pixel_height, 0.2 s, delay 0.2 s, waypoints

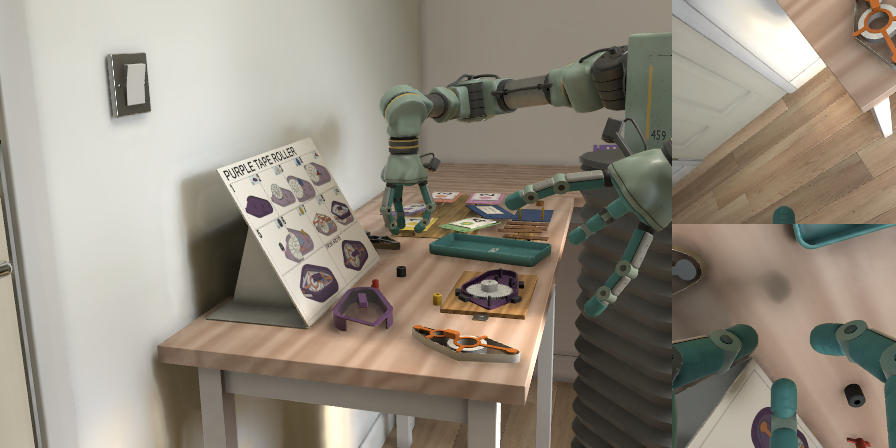R 128 370 1534, 0 100 0, 19 0 -98, 37, tips 0 -27 146, 23 13 146, -23 13 146. L 254 238 858, -70 64 32, 47 8 88, 142, tips 0 82 147, 71 -41 147, -71 -41 147. Base. Camera 441, -1 23 97, 100 4 0

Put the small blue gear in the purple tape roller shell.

R369216071500523500499t500501500i500500500m500500500 L563246203500500501500 B500500500
